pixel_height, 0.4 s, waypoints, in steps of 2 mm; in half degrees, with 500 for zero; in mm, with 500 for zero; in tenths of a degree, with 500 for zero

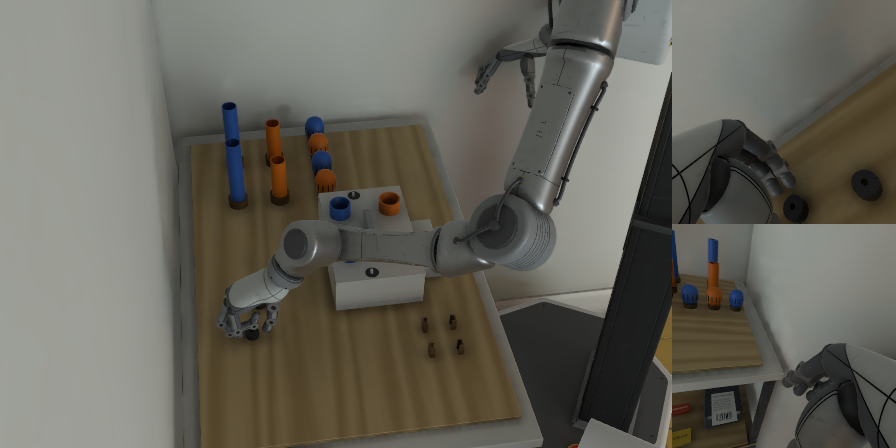R 368 1179 1704, -17 94 -28, -87 -1 49, 104, tips 9 -10 133, 25 112 135, 7 113 135, -11 113 131. L -159 1244 1085, 0 100 0, 99 0 14, 34, tips 14 -25 134, 26 -76 135, 7 -76 135, -11 -43 71. Base. Camera 2079, -1 68 74, 100 1 0

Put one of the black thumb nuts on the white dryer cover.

R504095450500500500500t500500500i500500500m500500500r500500500 L252329413500500500489t500496500i500508500m500508500r500499499 B500500500
